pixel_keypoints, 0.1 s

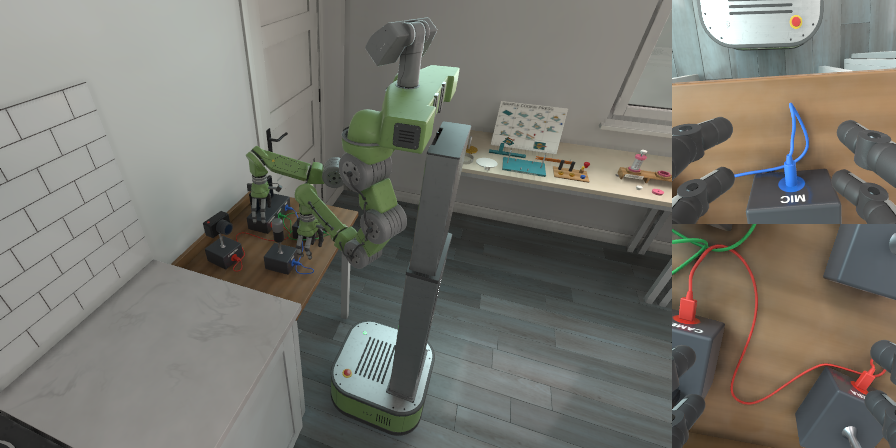R -316 -50 1628, -4 83 55, -4 55 -83, 111, tips 18 -64 147, 18 64 147, -18 63 147, -18 -63 147. L -100 100 1519, 4 82 58, -44 53 -72, 66, tips 18 41 147, 18 -41 147, -18 -41 146, -18 41 147. Base. Camera 1111, 0 -80 -60

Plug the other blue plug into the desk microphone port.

done
